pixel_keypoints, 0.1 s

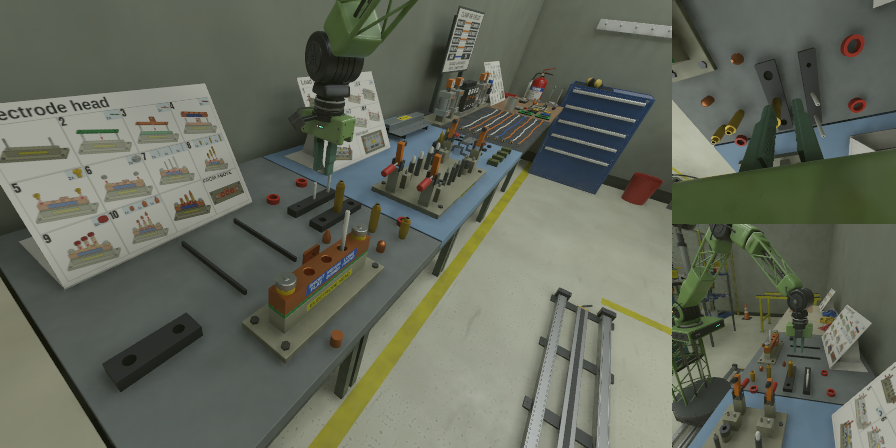R -31 -120 754, -11 83 55, -79 -41 46, 22. Base. Camera 446, 12 -83 -55

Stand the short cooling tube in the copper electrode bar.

R487347563489423559476415557 B500500500
